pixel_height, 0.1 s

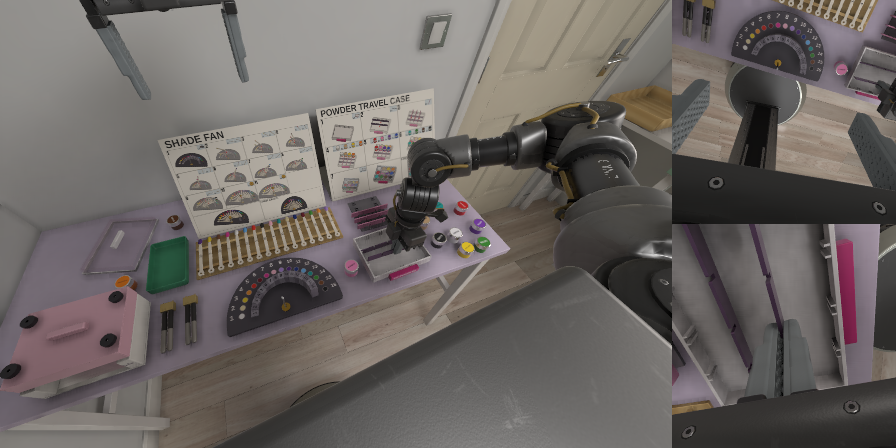R 170 615 400, -4 100 -1, 37 0 -93, 2. L -181 145 351, 0 100 0, 91 0 41, 110. Base. Camera 674, 0 78 62, 100 0 0

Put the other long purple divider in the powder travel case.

R395248057500500500498 L193077530 B500500500
